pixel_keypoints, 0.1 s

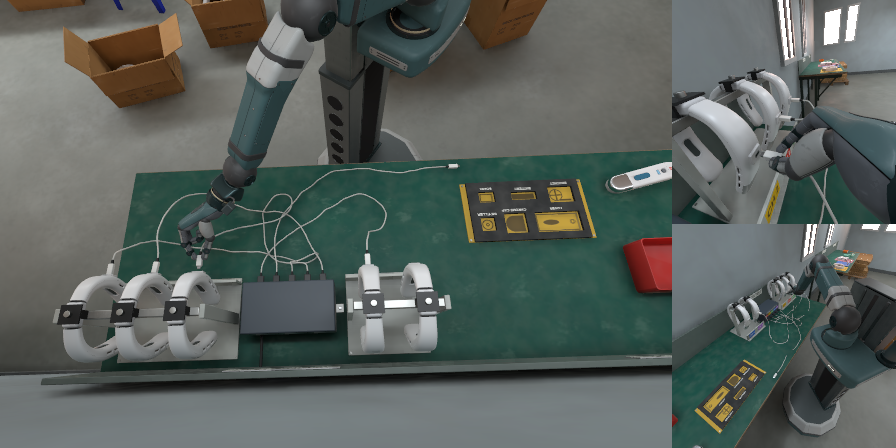R -334 75 844, -1 93 36, -100 -1 -1, 1, tips 17 36 124, 16 59 125, 7 45 63. Base. Camera 989, -3 -33 -94

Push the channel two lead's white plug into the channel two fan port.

R356478496366546498360547498t501508498i501492498m500500501 B500500500
